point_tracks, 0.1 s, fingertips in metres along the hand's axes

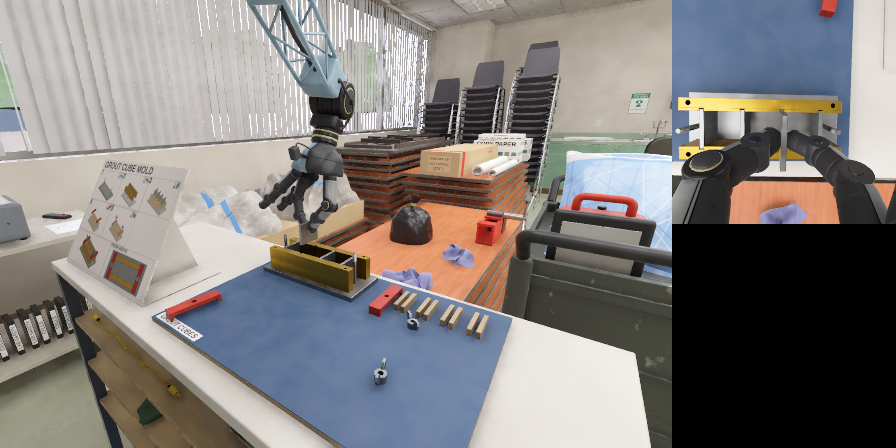R -63 -7 743, -20 98 8, -79 -21 58, 1, tips 0 -14 176, 30 126 156, 0 10 178, -30 126 155. Camera 1220, -2 -95 -31
0: (317.8, 168.3, 0.733)
1: (311.0, 220.8, 0.737)
2: (304.3, 219.0, 0.749)
3 thumb: (0.000, -0.014, 0.176)
4 index: (0.030, 0.126, 0.156)
5 middle: (0.000, 0.010, 0.178)
6 ring: (-0.030, 0.126, 0.155)

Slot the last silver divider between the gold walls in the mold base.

0: (317.2, 170.5, 0.736)
1: (310.6, 222.8, 0.740)
2: (303.9, 221.0, 0.751)
3 thumb: (0.000, -0.004, 0.172)
4 index: (0.030, 0.127, 0.155)
5 middle: (0.000, -0.002, 0.172)
